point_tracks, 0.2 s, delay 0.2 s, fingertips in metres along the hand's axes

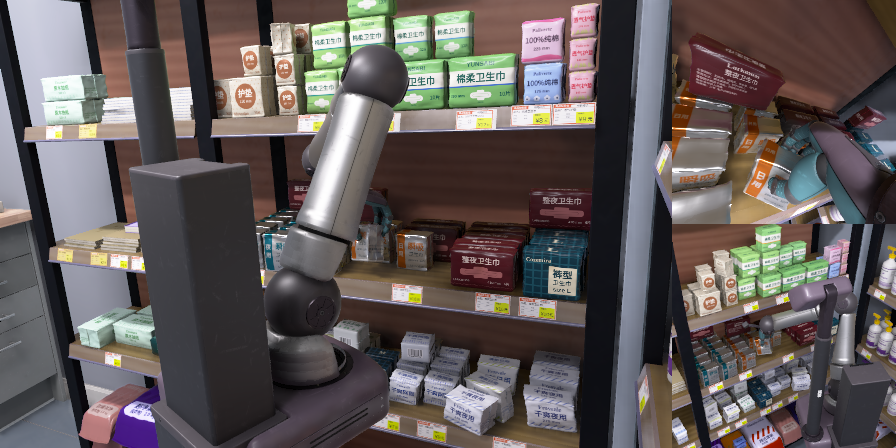R 77 19 1280, 11 92 38, 85 -28 45, 36, tips 16 20 125, 21 70 126, 4 71 125, -12 67 122, -28 67 109. Base. Camera 1330, -7 -97 -25
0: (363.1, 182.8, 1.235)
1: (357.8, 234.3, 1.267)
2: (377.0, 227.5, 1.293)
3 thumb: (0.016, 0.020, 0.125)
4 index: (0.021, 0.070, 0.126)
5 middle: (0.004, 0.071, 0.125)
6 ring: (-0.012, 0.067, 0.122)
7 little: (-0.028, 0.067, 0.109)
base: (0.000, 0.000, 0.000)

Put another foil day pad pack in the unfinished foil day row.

0: (366.6, 183.9, 1.233)
1: (362.6, 233.6, 1.275)
2: (371.3, 226.5, 1.304)
3 thumb: (0.016, 0.025, 0.124)
4 index: (0.021, 0.068, 0.125)
5 middle: (0.004, 0.070, 0.125)
6 ring: (-0.012, 0.066, 0.122)
7 little: (-0.028, 0.068, 0.109)
